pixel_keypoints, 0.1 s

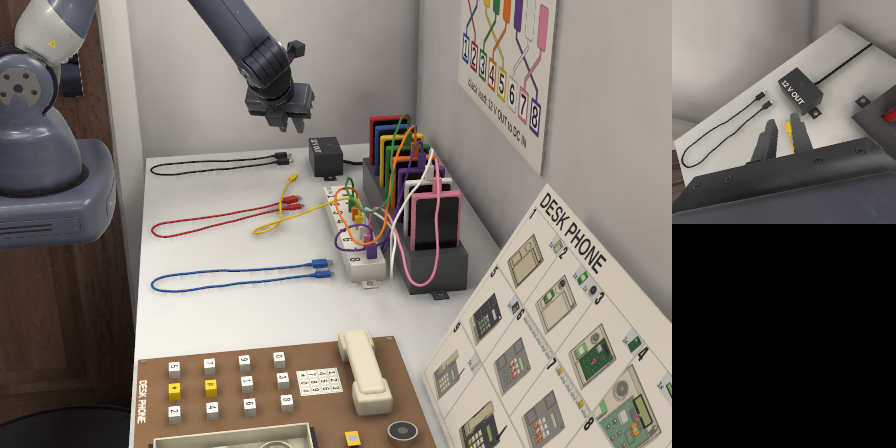R -82 -182 1759, 17 37 91, 97 8 -22, 21. Base. Camera 1535, -1 -90 -44

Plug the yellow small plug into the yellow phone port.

R438328511442369512464371512 B500500500
